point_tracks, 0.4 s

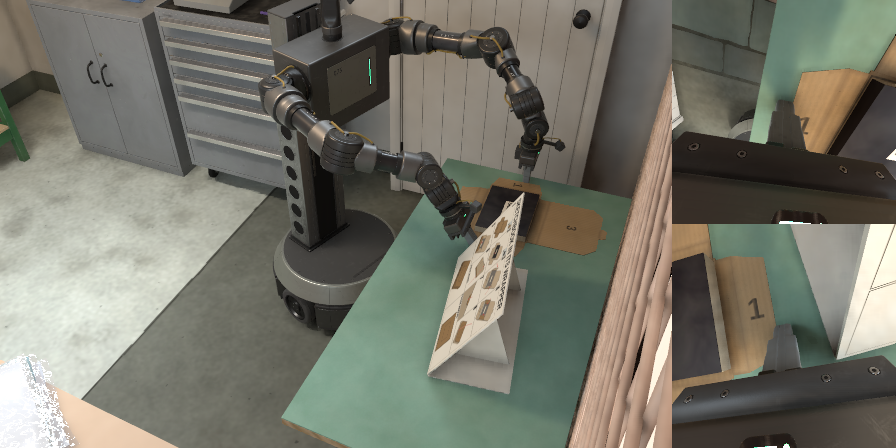R 403 63 1878, 57 76 33, -41 60 -68, 0. L 612 -146 2109, 7 75 65, -41 62 -67, 0. Base. Camera 2062, -6 -76 -65
0: (454.3, 213.0, 1.839)
1: (476.5, 242.7, 1.885)
2: (474.7, 247.0, 1.871)
10: (530.2, 146.6, 2.030)
11: (524.8, 179.4, 2.102)
12: (526.1, 175.8, 2.116)
base: (0.000, 0.000, 0.000)

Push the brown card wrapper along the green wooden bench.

0: (454.6, 210.8, 1.837)
1: (477.0, 240.3, 1.883)
2: (475.2, 244.7, 1.869)
10: (530.2, 145.3, 2.025)
11: (524.7, 178.3, 2.096)
12: (526.0, 174.8, 2.109)
